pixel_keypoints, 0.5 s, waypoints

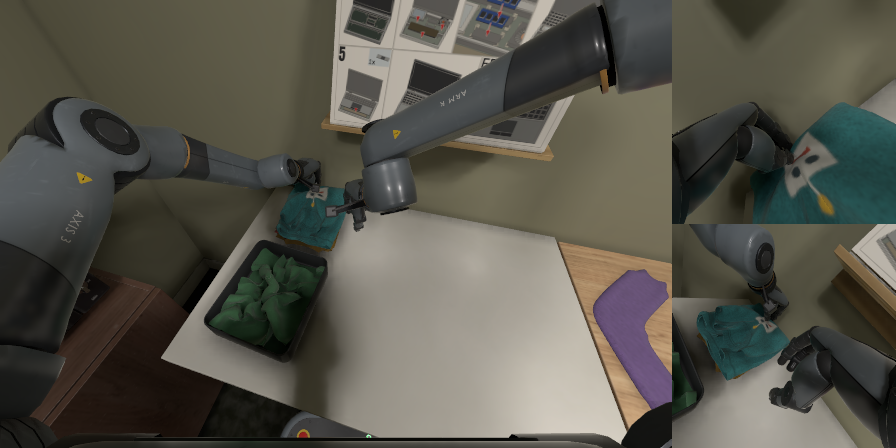R 44 -17 590, -1 60 80, -16 -79 59, 37, tips 17 20 123, 26 73 125, 6 74 124, -15 73 121. L -69 -123 802, 8 45 89, -33 85 -40, 0, tips 16 -39 124, 24 -54 126, 6 -52 126, -13 -48 121. Base. Head 0 49. Camera 588, 0 -66 -75

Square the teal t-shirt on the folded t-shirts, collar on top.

R522431501520504497515473504t500500500i500501500m500500500r500500500 L471404502476444503479437503t506463480i498523489m500514492r500500500 B500500500
